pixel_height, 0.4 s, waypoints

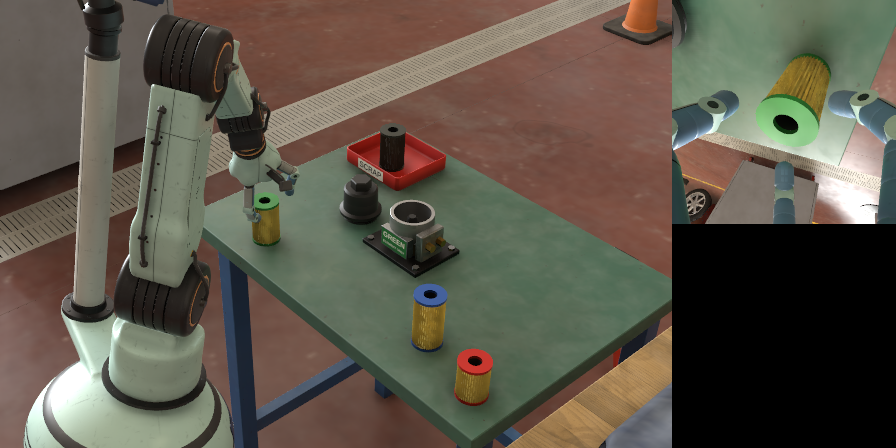R -135 1027 1542, 11 93 35, -97 18 -18, 77, tips 0 -47 146, 40 23 146, -40 24 146. Base. Camera 1131, 0 58 82, 100 0 0

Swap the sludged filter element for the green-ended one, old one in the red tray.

R264206078500500500480t500507500i493496499m507495499 B500500500
